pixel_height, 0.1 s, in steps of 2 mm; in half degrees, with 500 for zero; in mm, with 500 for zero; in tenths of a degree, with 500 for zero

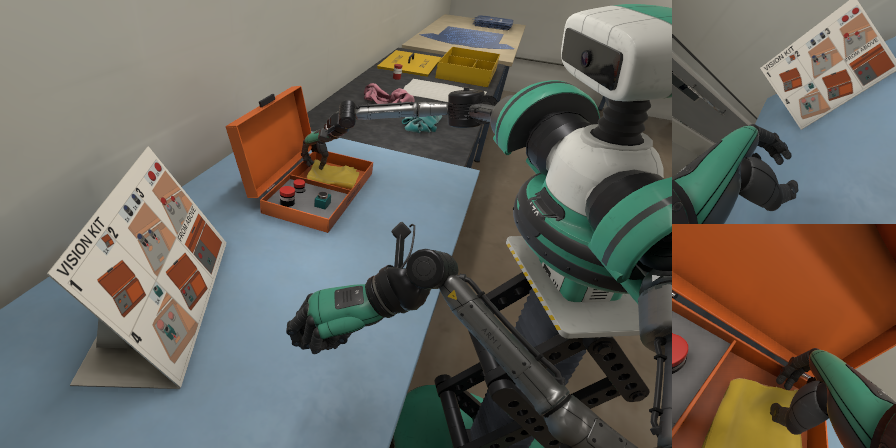R -25 663 1282, 5 100 8, -85 0 52, 27, tips 15 26 124, 23 68 125, 6 67 125, -10 40 66, -21 39 60. L 9 533 453, -18 98 7, 98 18 4, 30, tips 15 -24 124, 23 -69 126, 6 -69 125, -10 -40 66, -22 -39 60. Base. Camera 1555, 4 57 82, 100 -6 0

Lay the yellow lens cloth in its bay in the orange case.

R314154461500500500502t500501500i500501500m500504501r500500500l500501499 L318338511500500500501t500500500i500500500m500500500l500499500
